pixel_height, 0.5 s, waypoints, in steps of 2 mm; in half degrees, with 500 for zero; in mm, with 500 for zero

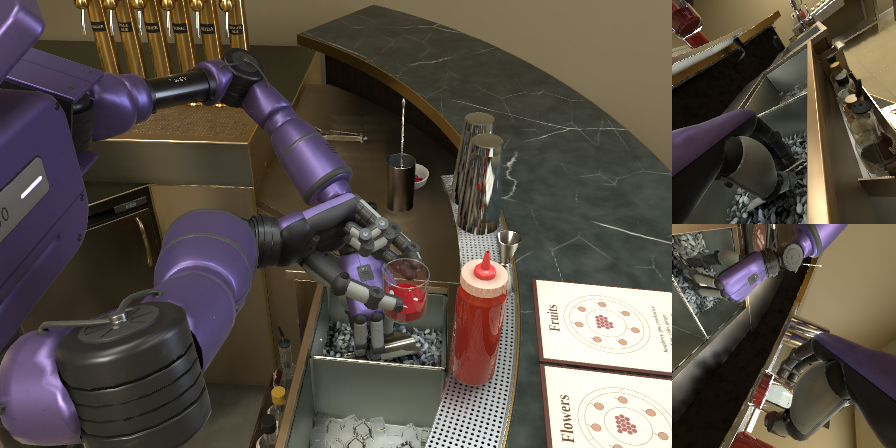R 90 757 863, 86 36 -36, 38 0 92, 74, tips 26 29 218, 42 129 220, 11 129 219, -18 75 98, -39 73 89. L 30 1175 1093, 3 99 -13, -29 13 95, 10, tips 26 -62 218, 42 -96 220, 10 -98 219, -18 -75 99, -39 -73 89. Camera 1926, -2 59 81, 100 3 0

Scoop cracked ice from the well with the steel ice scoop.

R399280585500499500485t501531494i498485497m499485496r500501500l501499501 L362348376500500500490t503471490i497515494m500512494r500500500l501501500
